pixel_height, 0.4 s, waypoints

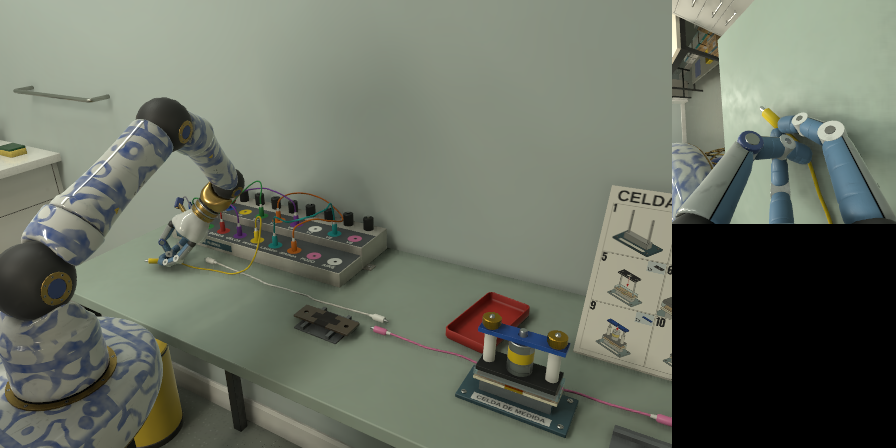R -445 607 1169, -70 71 -14, 69 71 13, 9, tips 0 22 117, 7 -2 141, -8 -2 142. Base. Camera 626, -2 41 91, 100 5 0

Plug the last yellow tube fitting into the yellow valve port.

R162237075504484481501t500500500i485499491m515499492 B500500500
